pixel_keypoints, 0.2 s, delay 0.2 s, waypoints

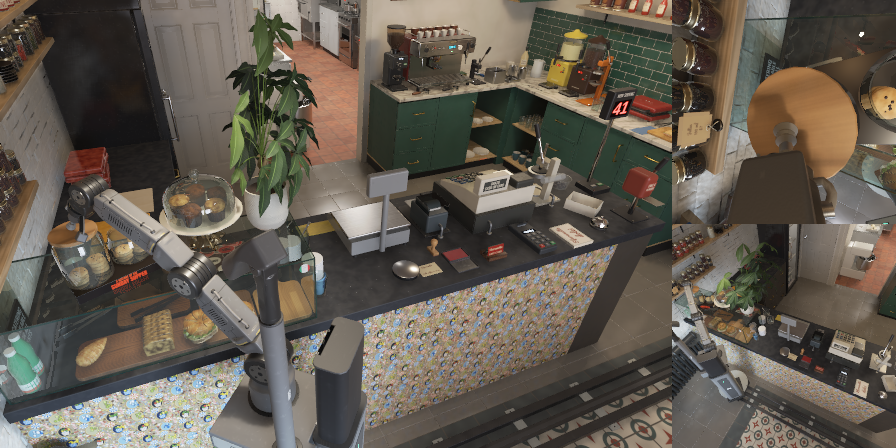R -779 8 1270, -63 48 61, 64 -12 76, 40. Base. Camera 1256, 0 -82 -57

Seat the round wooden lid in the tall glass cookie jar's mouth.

R244478514222506514244506513 B500500500
